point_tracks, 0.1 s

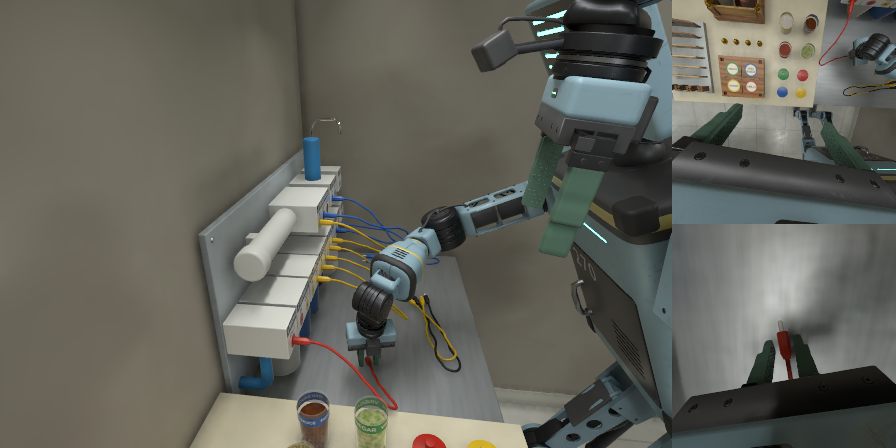R 81 340 938, 1 82 57, 99 -7 9, 26. L 197 -9 355, -10 90 42, 32 -37 87, 110. Base. Camera 693, -3 -92 -38
0: (369.8, 327.2, 0.870)
1: (358.3, 359.9, 0.936)
2: (376.6, 358.1, 0.940)
10: (591.9, 78.5, 0.305)
11: (533.1, 193.1, 0.411)
12: (556.8, 242.0, 0.298)
base: (0.000, 0.000, 0.000)

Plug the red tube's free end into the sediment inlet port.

0: (369.8, 327.1, 0.870)
1: (363.4, 359.4, 0.937)
2: (371.5, 358.5, 0.939)
10: (591.8, 78.6, 0.305)
11: (533.1, 193.2, 0.411)
12: (556.7, 242.1, 0.298)
